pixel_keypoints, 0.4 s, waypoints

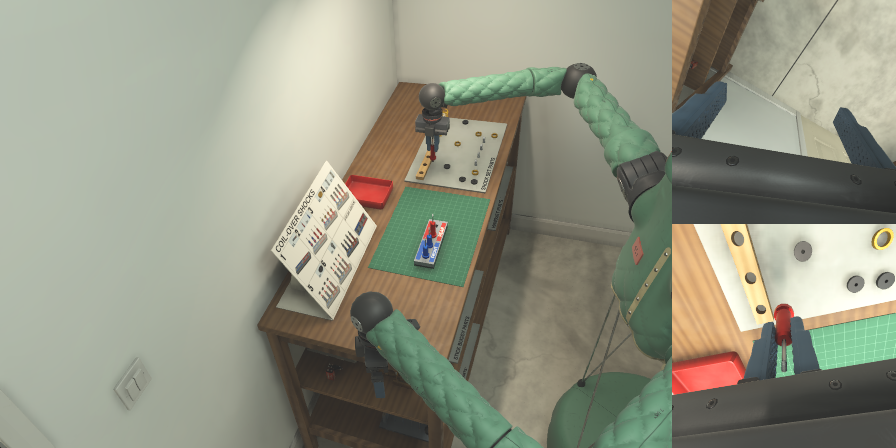R 347 -275 2108, 12 73 68, 92 17 -35, 15. L 100 335 1349, 13 73 67, -3 68 -73, 110. Base. Camera 1395, -12 -73 -67

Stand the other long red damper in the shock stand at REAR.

R597380445594422446600423448 L538669500543754500541681500 B500500500
